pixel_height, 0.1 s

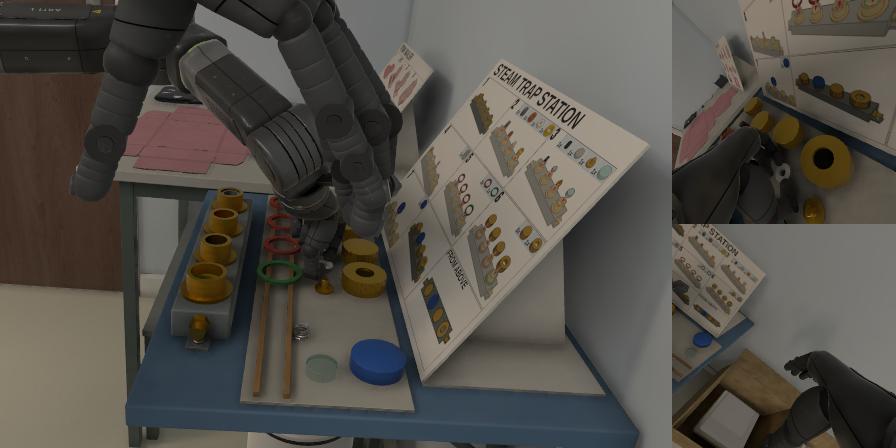R -38 103 261, 0 100 0, 99 0 12, 96, tips 15 -12 123, 21 106 124, 4 106 125, -13 107 122, -28 104 102. L 24 387 704, 0 100 0, -32 0 -95, 9, tips 18 -30 106, 18 -64 107, 6 -44 69, -10 -40 61, -21 -40 55. Base. Camera 386, 5 41 91, 99 -11 0

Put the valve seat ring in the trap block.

R228182283 L320271000500500500496t500499500i500503500m500500497r500499498l500499499 B500500500
